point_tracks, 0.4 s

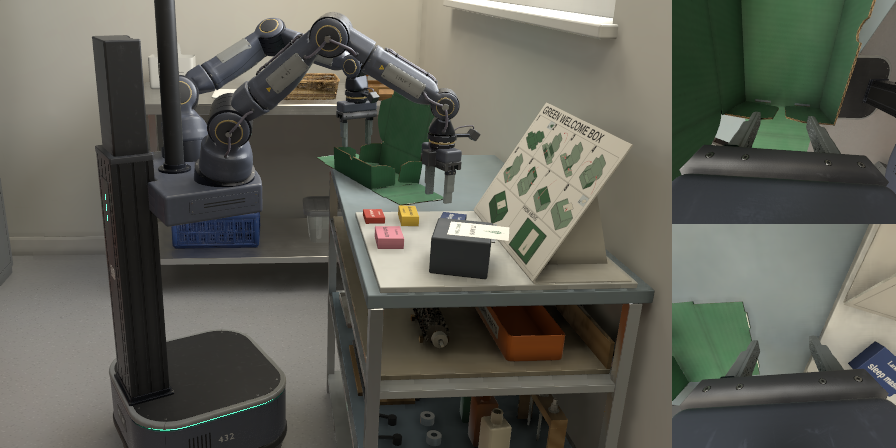R 254 -75 1754, -2 94 34, 42 31 -85, 72. L 61 -245 2099, 0 94 34, -90 15 -41, 67. Base. Camera 554, 2 -94 -34
0: (440.6, 145.5, 1.713)
1: (427.5, 187.9, 1.793)
2: (447.7, 198.0, 1.715)
10: (355.7, 100.1, 2.057)
11: (342.4, 142.0, 2.081)
12: (368.3, 138.9, 2.117)
base: (0.000, 0.000, 0.000)

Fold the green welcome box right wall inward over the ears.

0: (439.2, 155.4, 1.724)
1: (426.2, 197.0, 1.803)
2: (446.3, 207.5, 1.725)
10: (355.4, 105.8, 2.063)
11: (343.4, 147.0, 2.089)
12: (365.1, 144.9, 2.119)
